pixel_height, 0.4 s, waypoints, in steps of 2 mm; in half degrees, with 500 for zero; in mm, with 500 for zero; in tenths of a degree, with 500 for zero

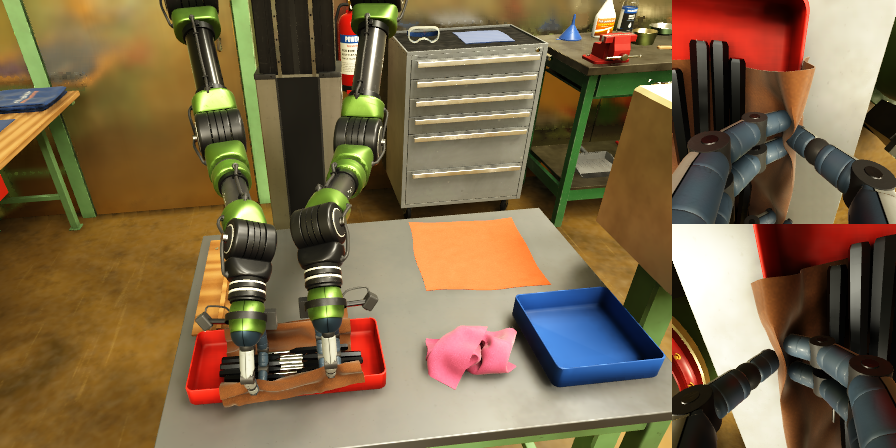R -162 667 555, 0 97 -26, 0 26 97, 4, tips 0 -12 144, 12 8 145, -12 10 146. L -35 652 573, 2 98 -19, 9 -19 -98, 0, tips 0 10 145, 12 -3 147, -12 -3 147. Base. Camera 1560, -2 54 84, 100 4 0

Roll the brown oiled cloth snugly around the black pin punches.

R253377452500500500496t500506498i500499499m500499499 L329365455t500497499i500503499m500505498 B500500500
